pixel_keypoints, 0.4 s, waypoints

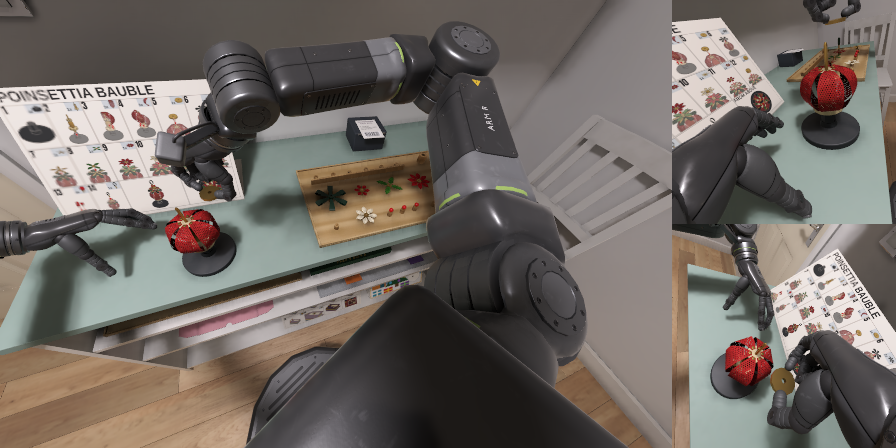R -231 -55 414, -11 63 77, -94 -33 13, 17, tips 17 24 107, 17 68 108, 7 44 68, -10 41 61, -22 40 55. L -444 50 484, 48 53 70, -48 82 -30, 96, tips 15 12 123, 21 -106 124, 4 -106 125, -13 -107 122, -28 -104 102. Base. Head -43 49. Camera 1308, 7 -60 -80

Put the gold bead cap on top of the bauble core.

R300381476344474481329465480t500501499i500497499m500500500r500500500l500500500 L221487499274568499315500499 B500500500
